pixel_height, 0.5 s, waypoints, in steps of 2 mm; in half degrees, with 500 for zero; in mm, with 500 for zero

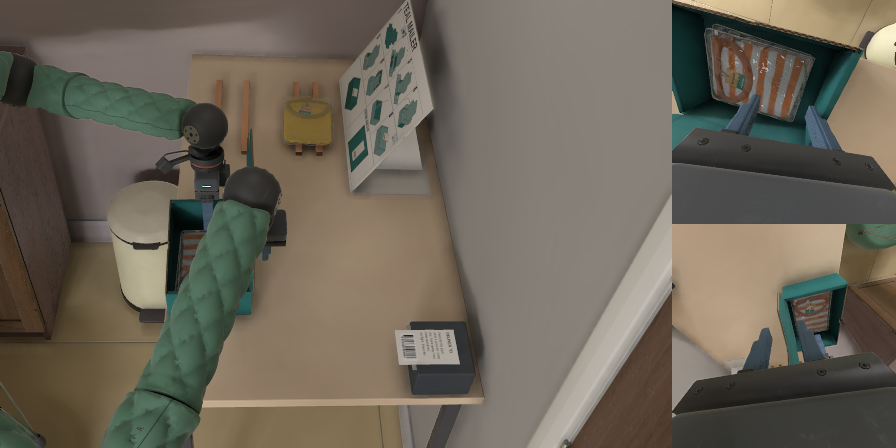R -60 1065 882, -2 97 26, -100 0 -9, 36. L -163 1222 1111, 2 98 -20, -9 20 97, 64. Camera 2097, 6 74 67, 100 -8 0

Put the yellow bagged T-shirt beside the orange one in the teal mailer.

R250252516 L193175453525529477471
